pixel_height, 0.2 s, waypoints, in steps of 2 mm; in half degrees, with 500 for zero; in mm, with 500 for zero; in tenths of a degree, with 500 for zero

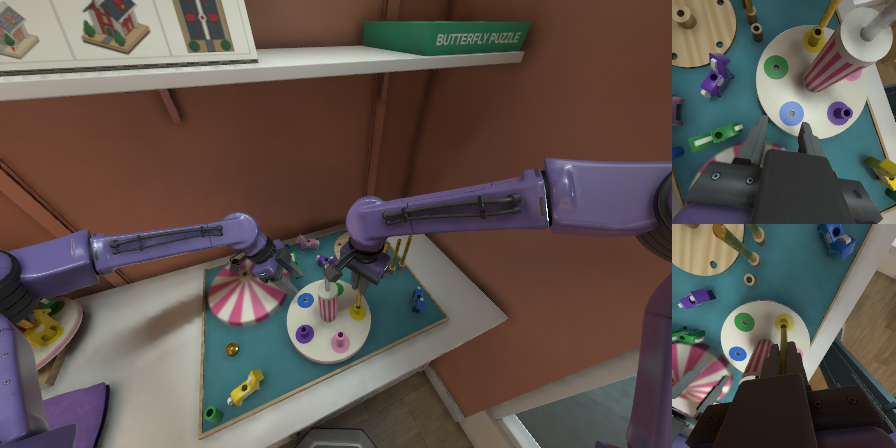R 59 467 297, 0 100 1, 79 0 -61, 11. L -115 533 351, 47 88 -5, -10 -1 -100, 45. Base. Camera 1427, 0 67 74, 100 0 0

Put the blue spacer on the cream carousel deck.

R360286478500500500495 L289260446501467501500 B500500500
